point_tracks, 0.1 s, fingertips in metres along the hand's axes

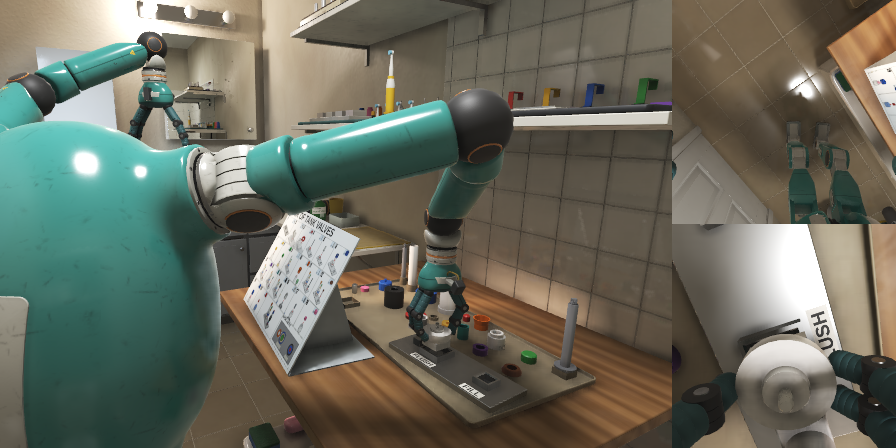R 208 217 873, 0 98 20, -96 5 -28, 50, tips 0 -34 145, 12 34 147, -12 33 147. L -467 -219 1121, -1 98 21, 98 5 -18, 126, tips 0 75 145, 12 -74 147, -12 -74 147. Base. Camera 463, 1 -98 -21
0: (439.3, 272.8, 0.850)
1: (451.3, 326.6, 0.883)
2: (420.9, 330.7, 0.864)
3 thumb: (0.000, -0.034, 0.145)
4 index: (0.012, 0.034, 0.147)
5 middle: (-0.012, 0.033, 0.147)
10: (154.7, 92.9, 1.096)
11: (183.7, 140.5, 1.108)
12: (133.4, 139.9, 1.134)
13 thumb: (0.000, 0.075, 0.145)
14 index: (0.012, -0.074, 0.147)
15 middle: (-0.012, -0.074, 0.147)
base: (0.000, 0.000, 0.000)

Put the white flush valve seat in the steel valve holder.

0: (440.2, 274.0, 0.852)
1: (448.6, 327.8, 0.884)
2: (424.7, 331.1, 0.868)
3 thumb: (0.000, -0.020, 0.143)
4 index: (0.012, 0.024, 0.145)
5 middle: (-0.012, 0.022, 0.145)
10: (154.7, 92.9, 1.096)
11: (183.7, 140.6, 1.108)
12: (133.4, 139.9, 1.134)
